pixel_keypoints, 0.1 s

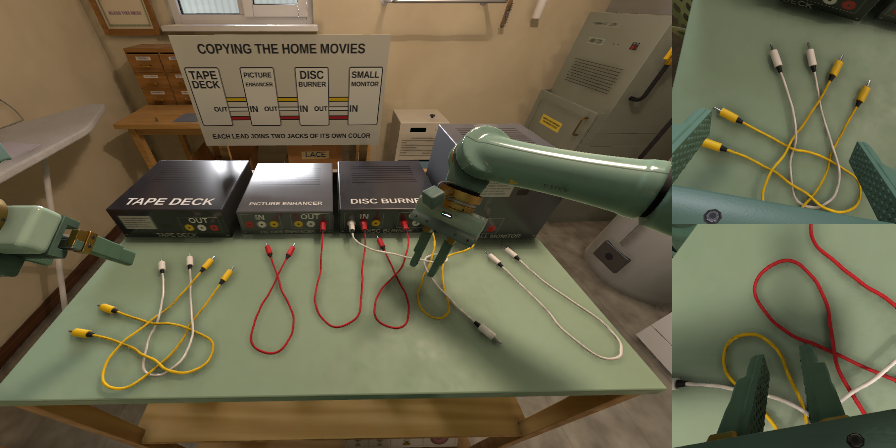R 167 77 483, -30 89 34, -75 -44 49, 26. L -366 48 371, 1 39 92, 100 0 -1, 110. Base. Head 0 41. Camera 452, 0 -75 -66

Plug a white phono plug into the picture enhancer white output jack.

R619477489610575485585562470 L145500499
